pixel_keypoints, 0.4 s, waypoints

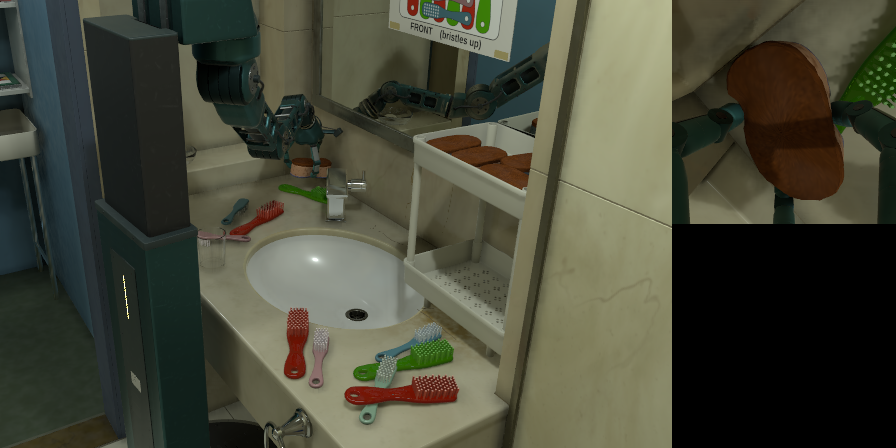R -91 -181 2161, -6 77 63, -52 52 -68, 77, tips 0 -46 153, 42 24 153, -39 23 153. Base. Camera 855, 3 -90 -43

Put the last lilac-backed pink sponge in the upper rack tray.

R473351479480394478462412483t500503500i495497499m503498499 B500500500
